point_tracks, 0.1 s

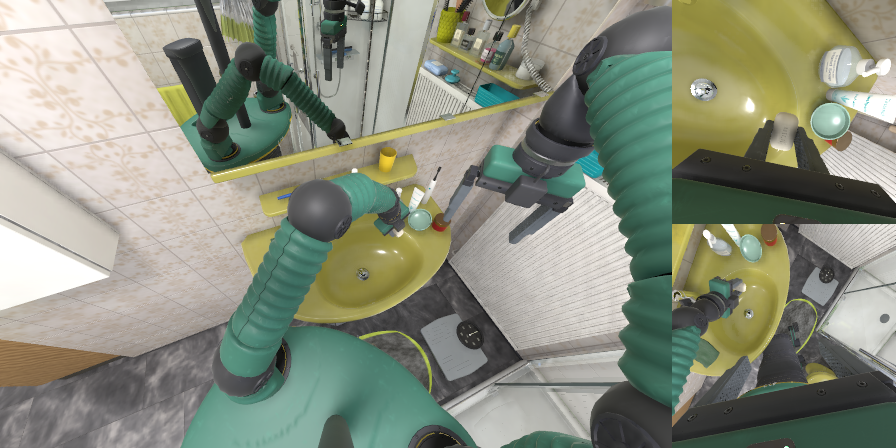R 272 0 420, 0 58 81, 91 35 -25, 106. L 221 20 827, 35 32 88, 74 -67 -5, 34. Camera 795, 0 -58 -81
0: (524.4, 174.5, 0.322)
1: (445.7, 211.9, 0.435)
2: (517.6, 235.3, 0.404)
10: (390.7, 217.2, 0.721)
11: (400.5, 223.6, 0.825)
12: (389.4, 233.3, 0.828)

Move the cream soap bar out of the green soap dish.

0: (519.3, 174.6, 0.329)
1: (444.2, 210.5, 0.442)
2: (511.5, 231.7, 0.414)
10: (378.7, 223.6, 0.702)
11: (387.9, 231.7, 0.808)
12: (377.7, 240.2, 0.808)
